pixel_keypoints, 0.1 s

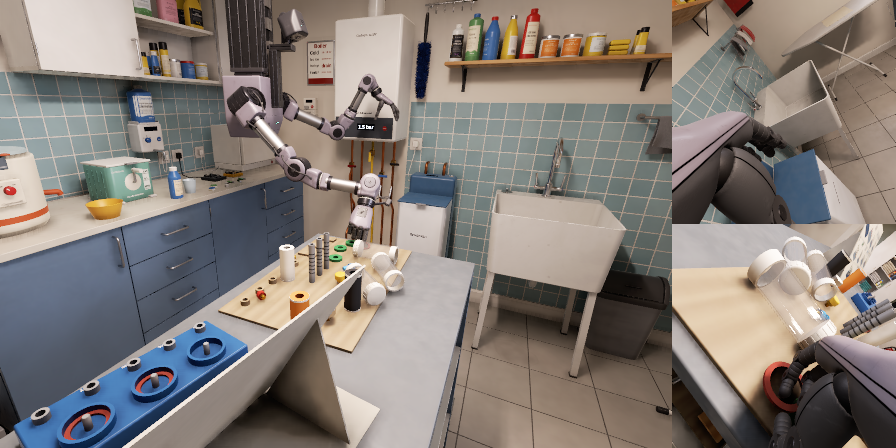R 92 73 1268, -15 89 42, -21 39 -90, 6, tips 15 31 108, 22 62 110, 5 44 74, -11 40 66, -27 38 59. L 281 -591 1920, -1 94 33, -98 -7 16, 96, tips 15 12 123, 26 -105 124, 5 -106 125, -16 -106 122, -40 -102 103. Base. Camera 496, 1 -94 -33

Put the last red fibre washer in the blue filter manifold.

R530484500524526496523529504t500505500i499495500m500500500r500500500l500500499
